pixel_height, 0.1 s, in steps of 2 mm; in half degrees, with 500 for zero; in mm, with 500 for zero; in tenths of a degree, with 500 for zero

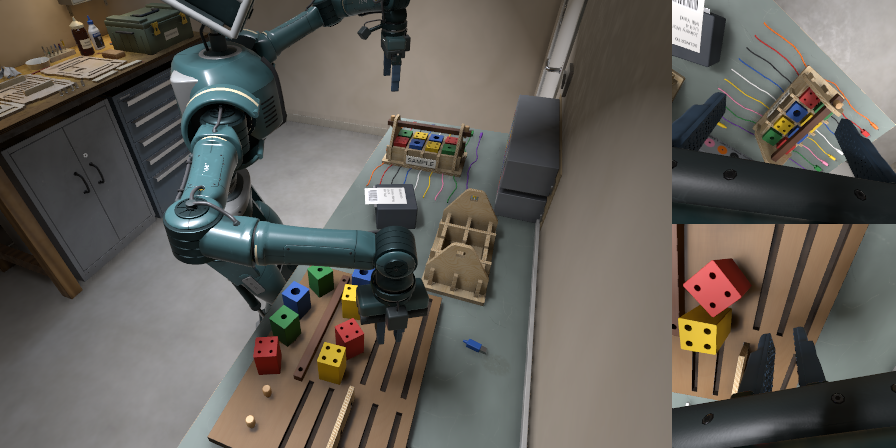R 75 628 428, 1 100 0, 99 -1 14, 20. L 142 436 1148, 0 100 0, -8 0 100, 110. Base. Camera 1599, -2 65 76, 100 3 0

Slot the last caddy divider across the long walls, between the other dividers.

R374354481500519500500
